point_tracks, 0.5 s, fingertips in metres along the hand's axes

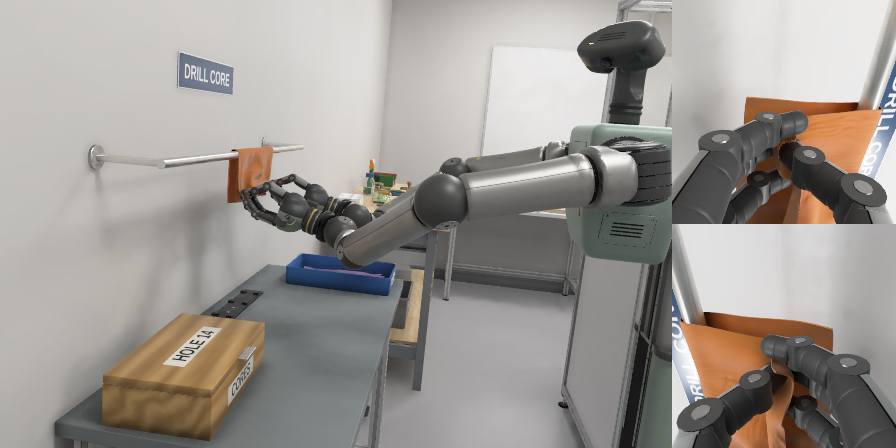R -163 -101 1582, -93 -36 8, -34 92 21, 0, tips 0 -7 145, 23 -6 144, 0 9 149, -23 -4 144. L -201 -68 1372, -91 -38 18, 33 -91 -24, 0, tips 0 4 144, 23 6 143, 0 -12 149, -23 2 144. Base. Camera 534, 7 -98 -17
0: (315.6, 201.5, 1.572)
1: (275.5, 181.9, 1.580)
2: (273.1, 188.8, 1.584)
3 thumb: (0.000, -0.007, 0.145)
4 index: (0.023, -0.006, 0.144)
5 middle: (0.000, 0.009, 0.149)
6 ring: (-0.023, -0.004, 0.144)
10: (295.0, 213.4, 1.351)
11: (250.1, 190.0, 1.370)
12: (247.5, 198.0, 1.375)
13 thumb: (0.000, 0.004, 0.144)
14 index: (0.023, 0.006, 0.143)
15 middle: (0.000, -0.012, 0.149)
16 ring: (-0.023, 0.002, 0.144)
base: (0.000, 0.000, 0.000)

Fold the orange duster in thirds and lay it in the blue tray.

0: (325.8, 191.0, 1.562)
1: (282.1, 181.4, 1.574)
2: (281.4, 188.8, 1.578)
3 thumb: (0.000, 0.006, 0.138)
4 index: (0.023, -0.006, 0.143)
5 middle: (0.000, -0.005, 0.144)
6 ring: (-0.023, -0.005, 0.143)
10: (306.2, 201.2, 1.340)
11: (257.6, 189.4, 1.367)
12: (256.8, 197.9, 1.370)
13 thumb: (0.000, -0.008, 0.138)
15 middle: (0.000, 0.004, 0.143)
16 ring: (-0.023, 0.003, 0.143)
